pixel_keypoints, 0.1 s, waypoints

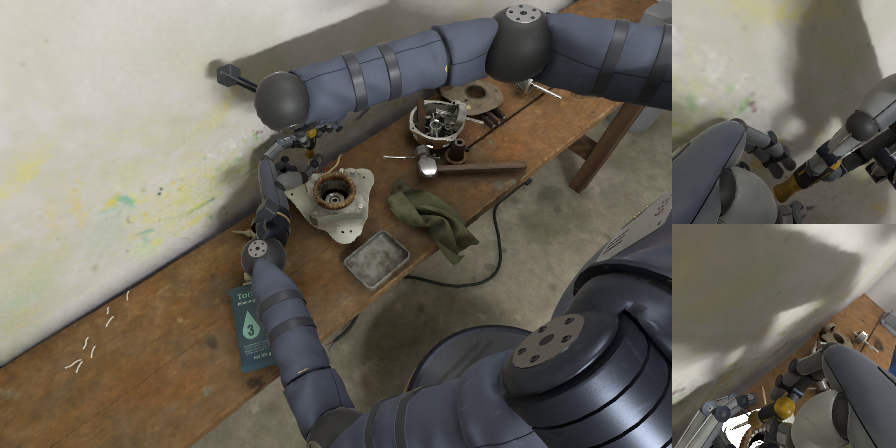R -44 -156 795, -8 44 90, 48 -77 42, 14, tips 15 32 124, 24 61 125, 6 60 125, -10 43 56, -22 42 51. L -52 -134 834, 70 -58 41, 70 66 -27, 30, tips 15 -25 124, 24 -69 125, 6 -69 126, -10 -40 66, -22 -39 59. Base. Camera 783, -3 -53 -85

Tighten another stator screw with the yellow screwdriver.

R476295500471372504477361497t501511497i498496498m499495498r500499500l501500501 L420443500478402500463380499t500499500i500500500m501500500r500499499l500500500 B500500501
